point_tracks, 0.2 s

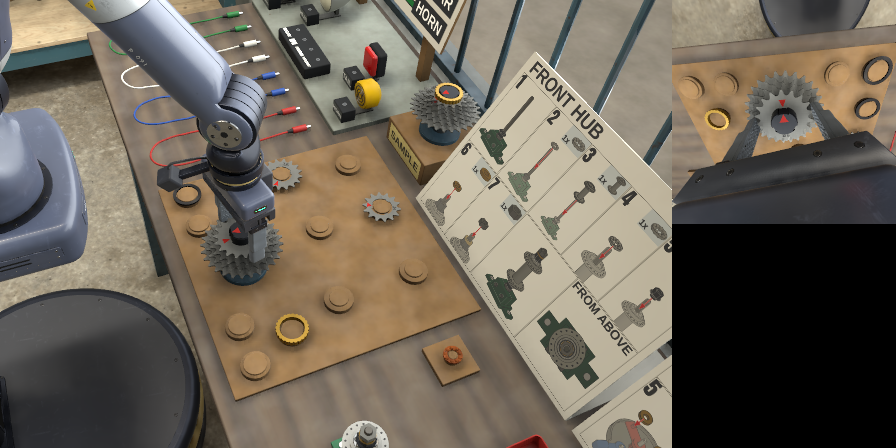R -134 12 946, -7 63 77, -58 -65 48, 76. Base. Camera 828, 7 -63 -77
0: (235.8, 173.3, 0.853)
1: (257.7, 254.6, 0.923)
2: (222.9, 209.8, 0.969)
base: (0.000, 0.000, 0.000)

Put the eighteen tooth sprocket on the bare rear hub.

0: (235.7, 175.6, 0.856)
1: (255.3, 253.7, 0.928)
2: (224.9, 214.4, 0.969)
